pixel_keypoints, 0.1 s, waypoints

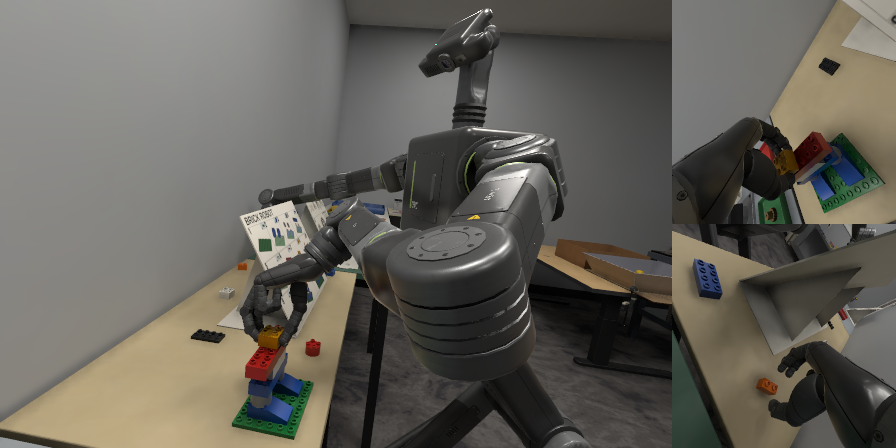R -254 117 1246, -25 96 10, 37 19 -91, 42, tips 15 18 124, 24 75 125, 6 75 125, -10 41 66, -21 39 60. L -104 177 540, -16 96 -22, 98 14 -12, 25, tips 11 -24 124, 24 -64 125, 6 -65 124, -10 -43 55, -22 -42 51. Base. Camera 390, 10 -98 -16

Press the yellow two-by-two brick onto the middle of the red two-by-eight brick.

R438499500429543500432549500t500500500i500500500m500500500r500500500l501500499 L448560498444672500426668498t501496499i499501499m500501500r500500500l500500500 B500499500
